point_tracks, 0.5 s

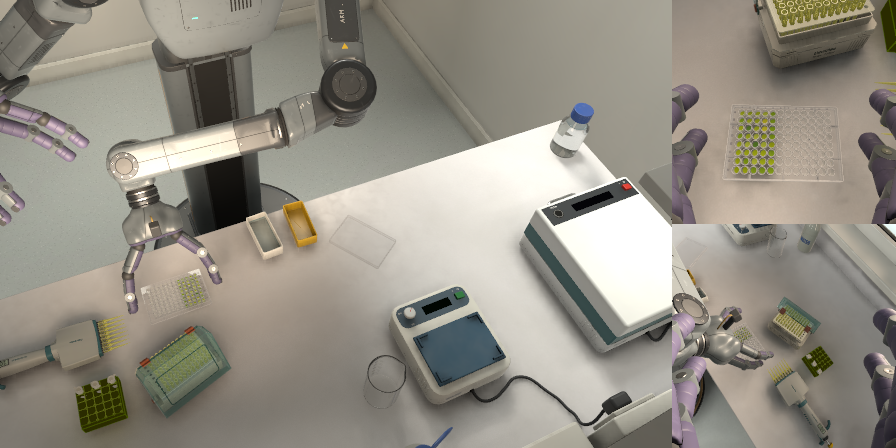R -455 -76 921, 66 66 35, -20 61 -77, 151, tips 22 -87 176, 22 87 176, -22 87 176, -22 -87 176. L -325 129 1193, 24 94 24, -91 31 -28, 148, tips 22 84 176, 22 -84 176, -22 -84 176, -22 84 176. Camera 1123, 6 -57 -82
0: (-27.0, 118.1, 0.879)
1: (70.7, 146.2, 0.987)
2: (6.4, 206.6, 0.855)
3: (0.022, -0.087, 0.176)
4: (0.022, 0.087, 0.176)
5: (-0.022, 0.087, 0.176)
6: (-0.022, -0.087, 0.176)
10: (154.0, 231.1, 1.164)
11: (130.7, 301.5, 1.169)
12: (213.5, 273.2, 1.217)
13: (0.022, 0.084, 0.176)
14: (0.022, -0.084, 0.176)
15: (-0.022, -0.084, 0.176)
16: (-0.022, 0.084, 0.176)

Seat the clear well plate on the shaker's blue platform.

0: (-27.2, 118.2, 0.879)
1: (70.5, 146.3, 0.987)
2: (6.2, 206.7, 0.855)
10: (155.0, 235.6, 1.173)
11: (132.8, 305.2, 1.179)
12: (213.2, 277.5, 1.225)
13: (0.022, 0.082, 0.176)
14: (0.022, -0.082, 0.176)
15: (-0.022, -0.082, 0.176)
16: (-0.022, 0.082, 0.176)
